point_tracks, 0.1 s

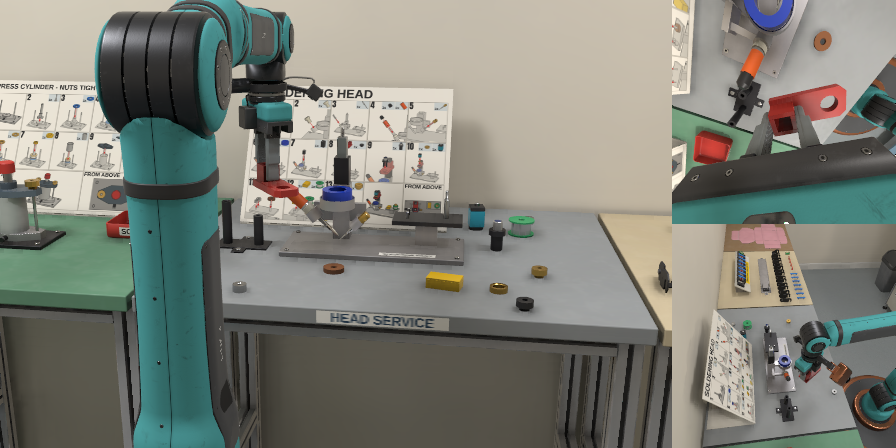R -118 -91 1383, -1 96 28, 47 25 -85, 30. Camera 468, 0 -96 -28
0: (265.4, 100.1, 1.350)
1: (261.0, 167.3, 1.404)
2: (272.5, 172.8, 1.362)

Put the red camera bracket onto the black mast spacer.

0: (285.2, 61.0, 1.358)
1: (285.5, 130.5, 1.401)
2: (287.9, 132.4, 1.382)
